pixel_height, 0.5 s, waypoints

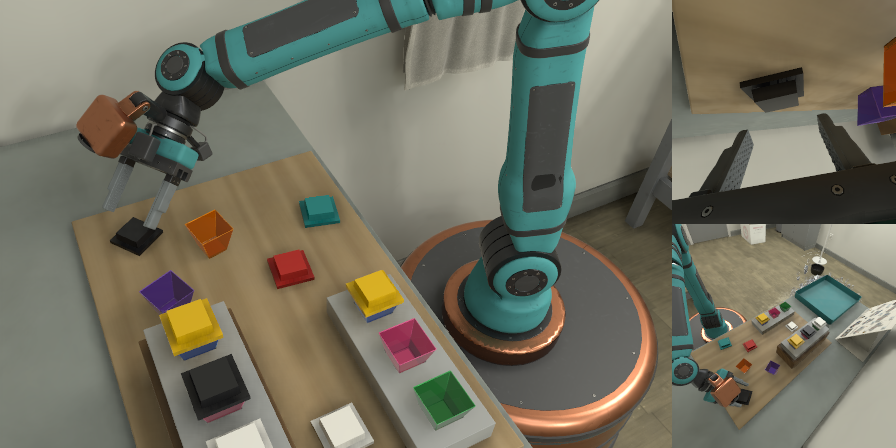R -300 693 707, -38 60 -71, 88 0 -47, 69. Camera 755, 1 71 70, 100 -1 0

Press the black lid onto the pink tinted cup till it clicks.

R133221042500500500500
